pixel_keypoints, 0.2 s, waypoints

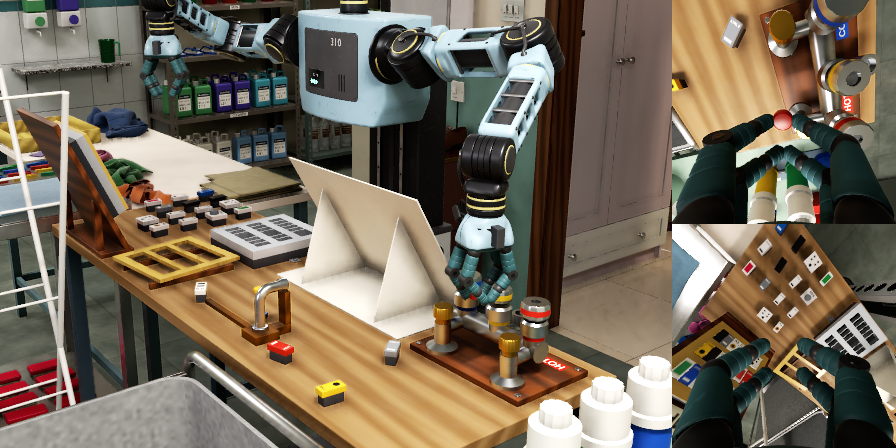R -412 -324 2090, 1 95 31, 99 4 -15, 27, tips 19 -22 131, 19 22 131, -19 22 131, -19 -22 131. L 229 110 1359, 0 95 30, 94 -11 33, 15, tips 19 14 131, 19 -17 131, -19 -6 127, -19 6 127. Base. Camera 684, -1 -95 -31

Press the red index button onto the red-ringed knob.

R327225500t500500500i500500500m500500500r500500500 L683472494683580493673584495t500490496i500517494m500506497r500494497 B500500500
